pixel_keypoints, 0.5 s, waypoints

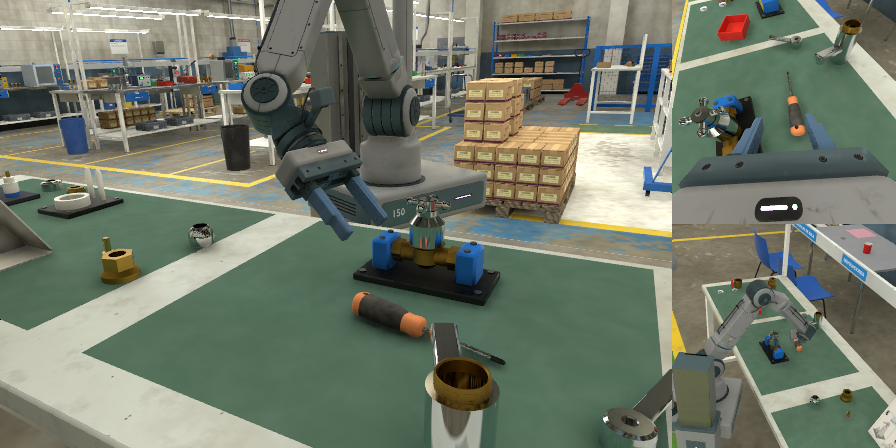R 33 -3 647, 58 76 -29, -69 26 -68, 60. Base. Camera 325, -4 -95 -32

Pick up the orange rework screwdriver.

R465455483538542487499572482 B500500500
